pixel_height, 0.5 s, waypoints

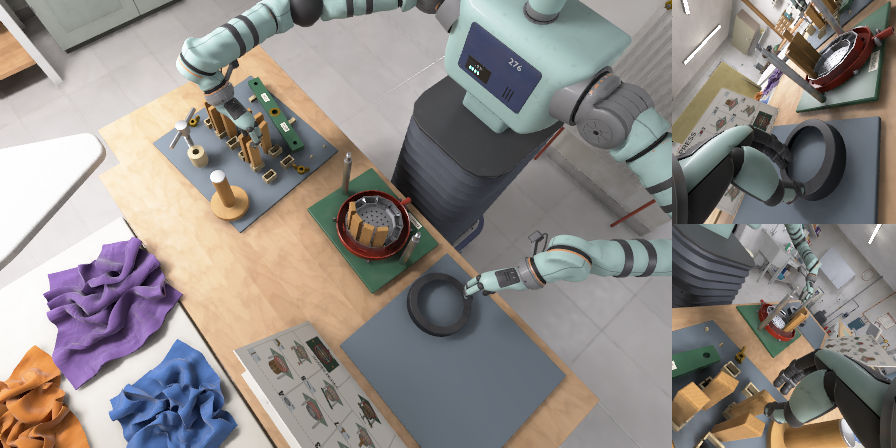R -179 807 571, 0 100 0, 72 0 -69, 20, tips 13 23 105, 20 56 106, 6 56 105. L 344 860 210, -10 98 -15, 98 12 13, 26, tips 12 -20 105, 20 -59 105, 5 -58 105. Base. Camera 952, 3 92 40, 100 -4 0

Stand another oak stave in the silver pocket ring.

R251142128500502500501t500500500 L477292092500500500501t500500500i500500500m500500500 B500500500
